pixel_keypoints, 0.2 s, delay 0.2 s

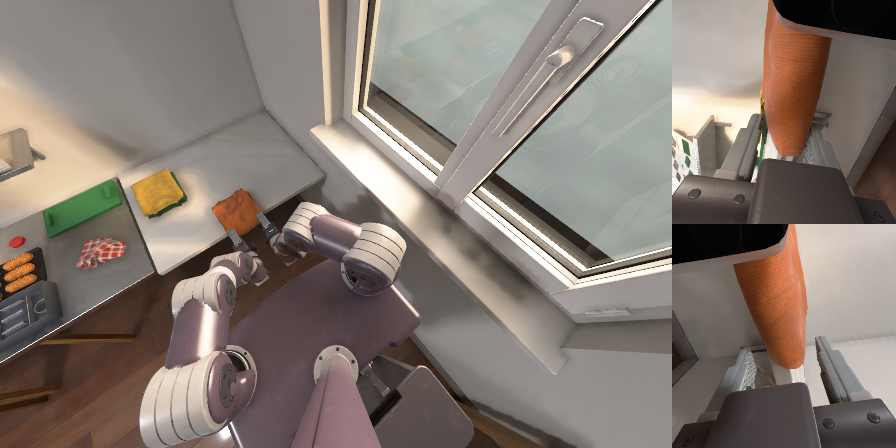R -328 -20 1001, -61 -67 42, -5 -50 -87, 66. L -436 51 965, -61 -67 42, 4 51 86, 47. Base. Camera 889, 0 -45 -90

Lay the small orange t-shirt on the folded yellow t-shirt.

R439520500428496483424487518 L411546499400517480397514519 B500500500
